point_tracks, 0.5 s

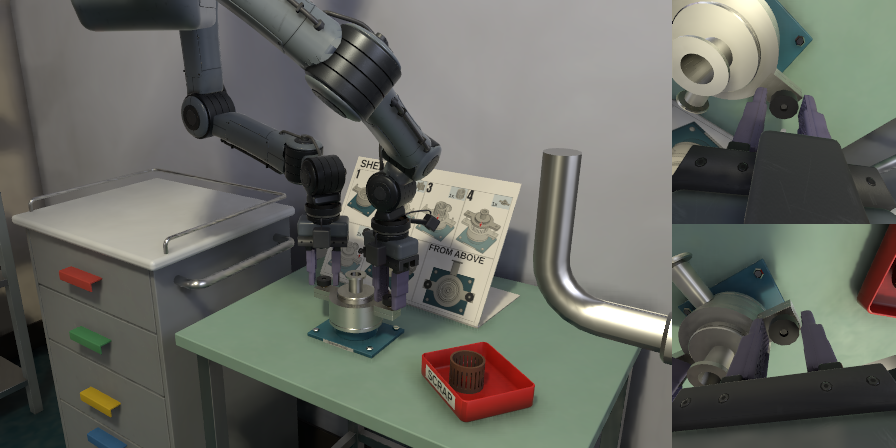R 99 136 1129, 2 95 32, 63 24 -74, 36. L -23 105 1213, 1 95 32, -100 -2 8, 36. Base. Camera 593, -1 -95 -32
0: (389.7, 235.4, 1.090)
1: (378.6, 291.9, 1.150)
2: (399.8, 301.9, 1.108)
10: (322.4, 218.7, 1.174)
11: (309.1, 276.0, 1.215)
12: (337.4, 276.8, 1.210)
base: (0.000, 0.000, 0.000)

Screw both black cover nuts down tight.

0: (389.7, 235.0, 1.090)
1: (377.6, 296.3, 1.130)
2: (400.6, 296.6, 1.128)
10: (321.7, 218.8, 1.174)
11: (314.8, 279.6, 1.199)
12: (330.8, 273.5, 1.226)
